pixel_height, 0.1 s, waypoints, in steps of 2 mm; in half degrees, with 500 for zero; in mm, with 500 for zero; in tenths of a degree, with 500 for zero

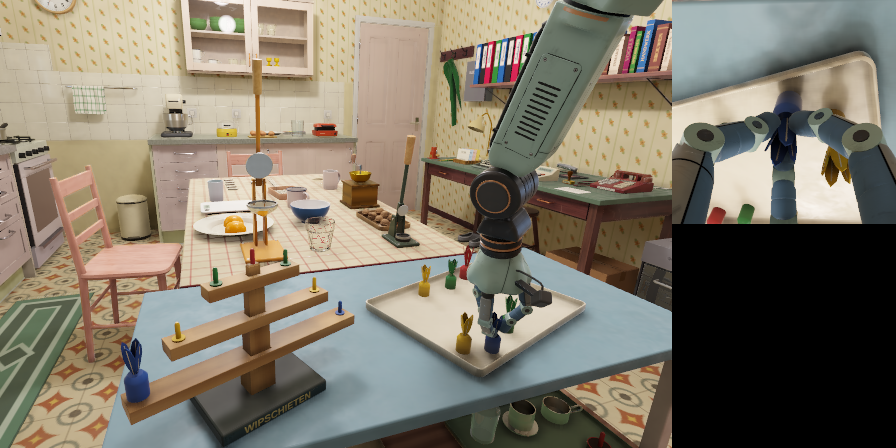R 278 352 594, 14 98 16, -97 10 23, 10, tips 0 -12 146, 11 6 146, -12 7 146. Base. Camera 1177, 0 29 96, 100 -2 0

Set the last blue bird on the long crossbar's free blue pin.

R494300435507491501490t500509496i486493491m511494493
